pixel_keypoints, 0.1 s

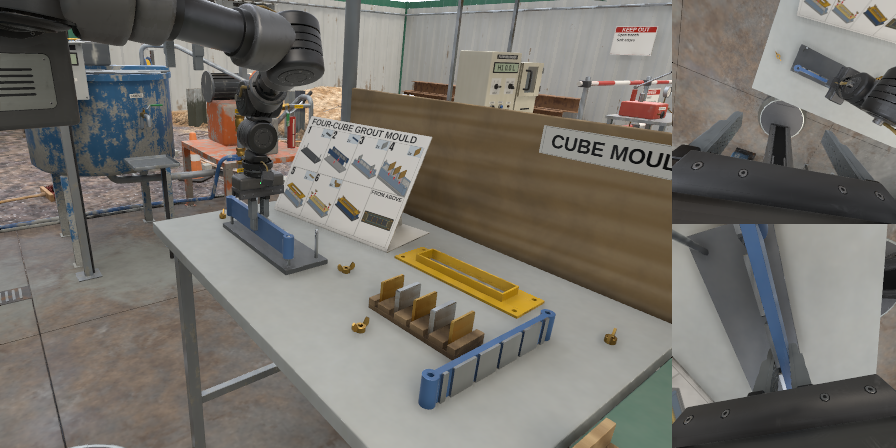R -182 -1 1089, -4 94 35, -81 18 -57, 15. L -342 -362 1036, -4 93 36, 73 27 -63, 110. Base. Camera 1277, 4 -93 -36

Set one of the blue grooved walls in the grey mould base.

R421435505426506501418508509 L343171498363260499333256499 B500500500
